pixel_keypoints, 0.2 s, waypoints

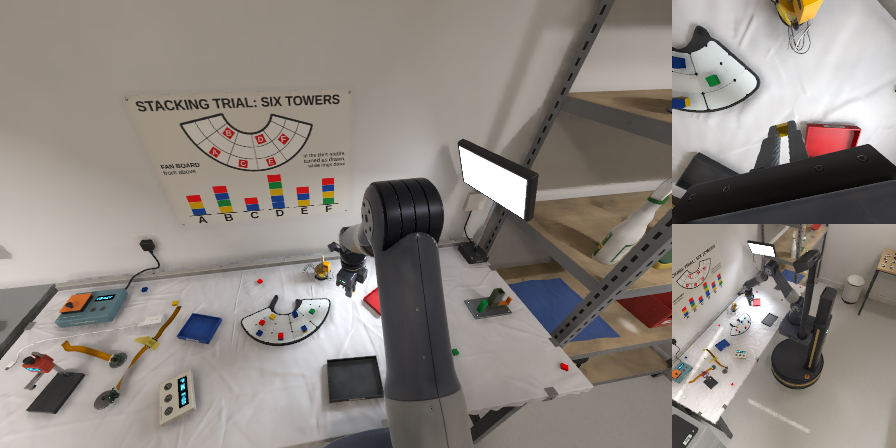R 47 215 835, 0 78 62, 49 -54 68, 14. Base. Head -8 38. Camera 758, 0 -79 -62

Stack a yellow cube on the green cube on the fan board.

R497565487496607493499599483
